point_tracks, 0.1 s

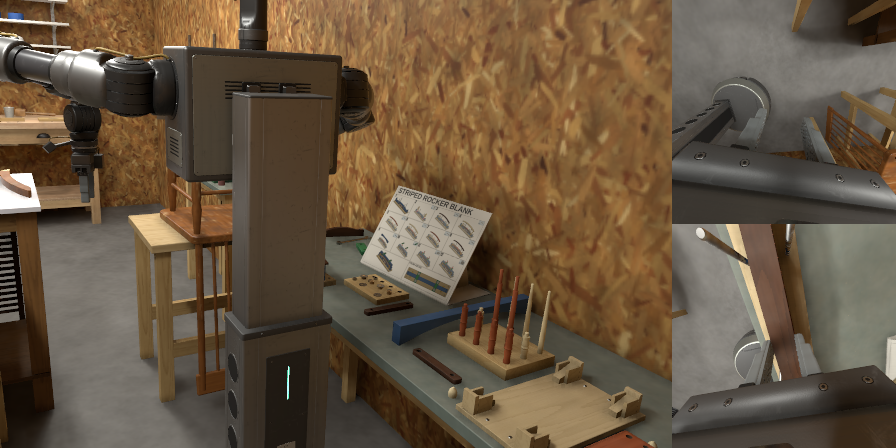R -163 9 1945, -5 96 28, 87 -9 48, 31. L -670 -76 1550, -5 96 27, -19 -27 94, 48. Base. Camera 667, 5 -96 -27
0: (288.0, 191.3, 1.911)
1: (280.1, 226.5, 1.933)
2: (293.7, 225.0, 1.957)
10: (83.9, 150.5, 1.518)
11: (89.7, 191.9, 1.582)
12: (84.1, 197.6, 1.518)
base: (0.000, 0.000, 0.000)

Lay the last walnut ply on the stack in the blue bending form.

0: (286.0, 190.4, 1.924)
1: (282.5, 225.1, 1.950)
2: (287.9, 224.6, 1.960)
10: (83.9, 150.4, 1.517)
11: (89.7, 191.9, 1.582)
12: (84.1, 197.6, 1.517)
